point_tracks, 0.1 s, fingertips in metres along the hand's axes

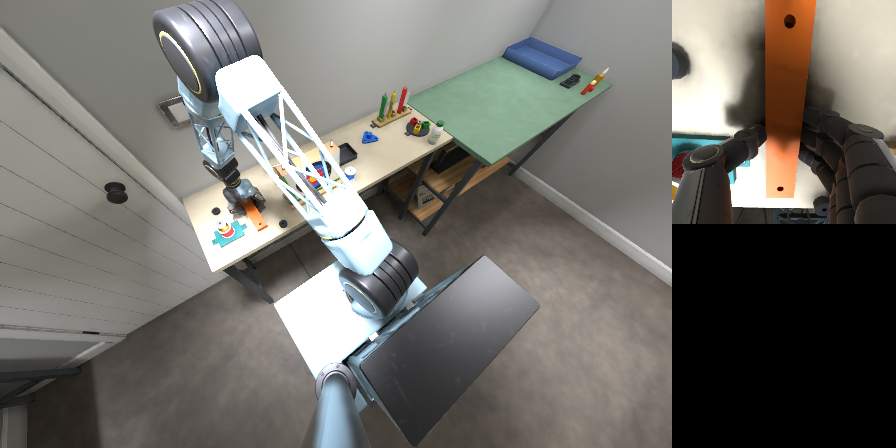R -385 -72 1006, 2 48 88, 81 -52 26, 41, tips 0 -34 175, 30 30 178, 0 30 178, -30 30 177. Base. Camera 864, 0 -49 -87
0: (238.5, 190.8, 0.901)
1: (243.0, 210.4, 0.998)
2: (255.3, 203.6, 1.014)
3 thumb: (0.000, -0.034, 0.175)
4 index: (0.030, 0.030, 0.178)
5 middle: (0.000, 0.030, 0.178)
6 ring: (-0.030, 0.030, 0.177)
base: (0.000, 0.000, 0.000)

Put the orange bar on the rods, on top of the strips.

0: (236.6, 185.9, 0.875)
1: (243.0, 205.7, 0.974)
2: (252.5, 200.3, 0.987)
3 thumb: (0.000, -0.004, 0.164)
4 index: (0.030, 0.014, 0.174)
5 middle: (0.000, 0.015, 0.173)
6 ring: (-0.030, 0.015, 0.173)
